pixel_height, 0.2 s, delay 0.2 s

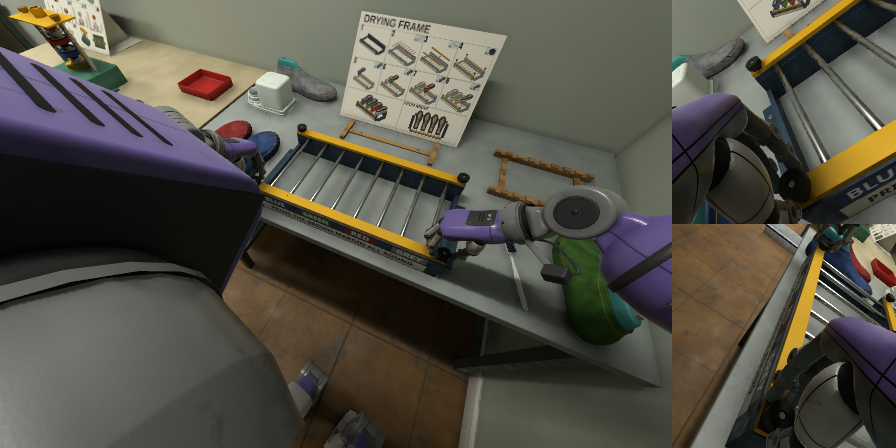R 221 450 218, 1 100 0, -87 1 49, 21, tips 10 26 124, 25 60 125, 7 64 126, -10 43 55. L -208 451 424, -1 100 0, -41 -1 -91, 17, tips 12 -30 124, 26 -66 127, 5 -57 124, -10 -43 55. Base. Head 40 57. Camera 541, 0 84 54, 100 0 0

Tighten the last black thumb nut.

R443252091500413500508t500496499i500505499m500504499r500500501 L253178090501411500514t502507500i498497499m501488501r500502506 B500500500
